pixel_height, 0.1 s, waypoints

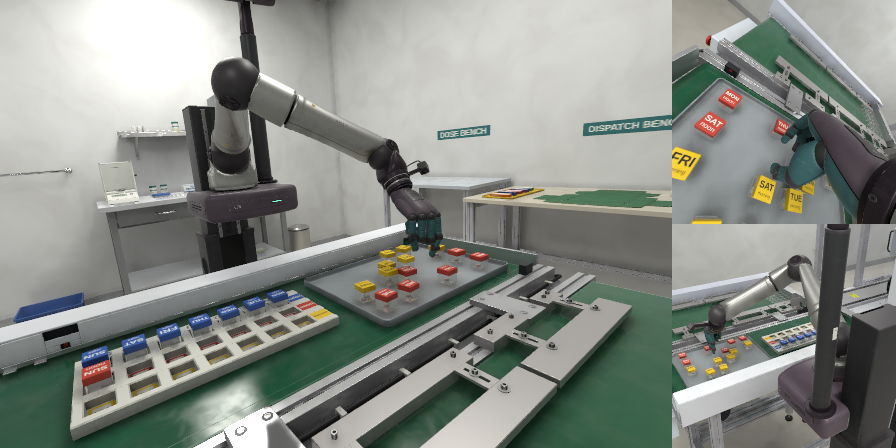R 178 220 717, -1 100 0, 50 1 -87, 22, tips 14 21 124, 15 72 125, 7 44 74, -10 41 66, -22 39 59. Base. Camera 286, -2 21 98, 100 8 0

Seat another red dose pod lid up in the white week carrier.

R445240067500497500499t500500500i500499500m500500500r500500500l500500500 B499500500
